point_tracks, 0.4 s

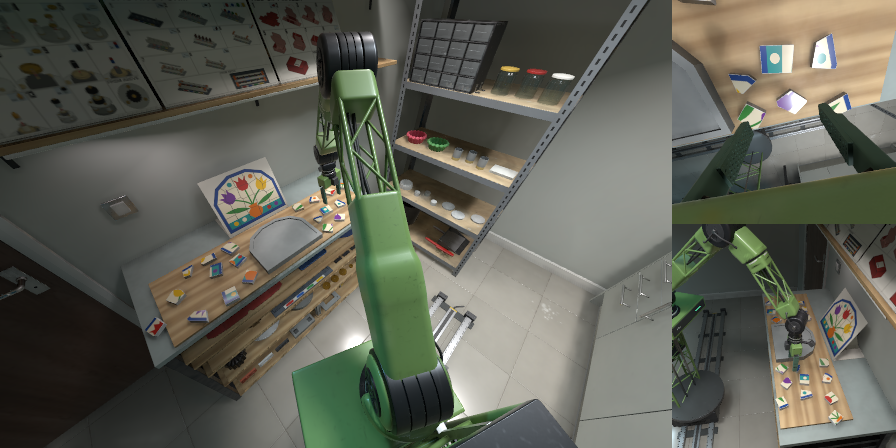R -19 -137 1138, 10 71 70, 68 -56 47, 88. Base. Camera 1740, 0 -71 -70
0: (328.2, 175.9, 1.055)
1: (323.7, 201.6, 1.113)
2: (338.4, 190.9, 1.164)
base: (0.000, 0.000, 0.000)

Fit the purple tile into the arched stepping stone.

0: (337.6, 191.9, 1.112)
1: (330.2, 214.7, 1.171)
2: (345.1, 205.7, 1.221)
